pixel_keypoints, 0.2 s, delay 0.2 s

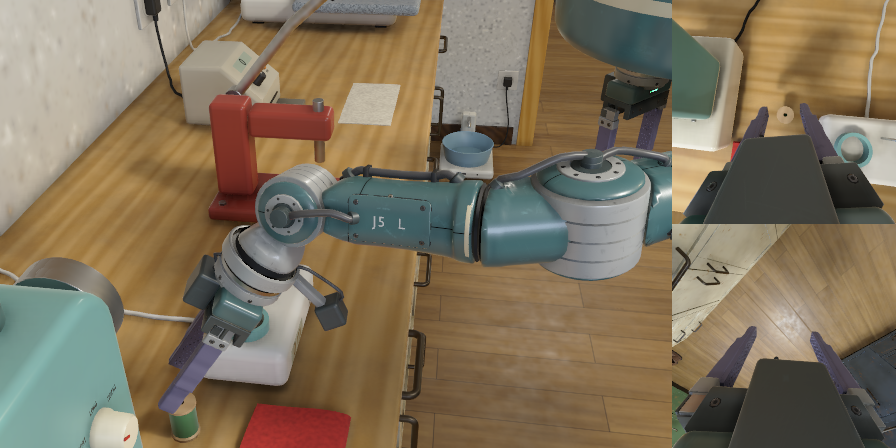R 379 -65 963, 2 84 54, 81 -33 49, 80. L -153 147 689, -54 71 45, -2 -54 84, 46. Camera 572, -2 -84 -54

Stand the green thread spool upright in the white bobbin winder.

L403626519
